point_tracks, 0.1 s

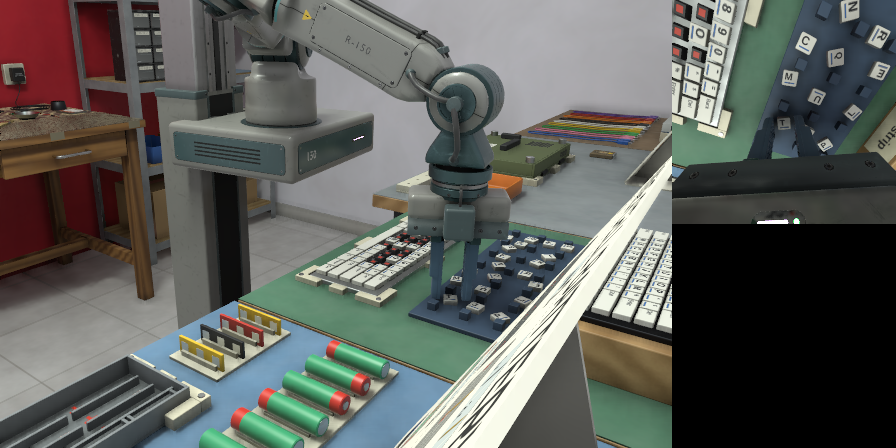R 139 77 683, 0 94 34, 99 5 -13, 24. Base. Camera 324, 1 -94 -33
0: (457.6, 190.9, 0.643)
1: (431.6, 285.5, 0.686)
2: (469.0, 287.8, 0.681)
base: (0.000, 0.000, 0.000)

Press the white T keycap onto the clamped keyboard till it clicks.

0: (456.9, 193.3, 0.644)
1: (430.9, 287.6, 0.688)
2: (468.3, 290.0, 0.682)
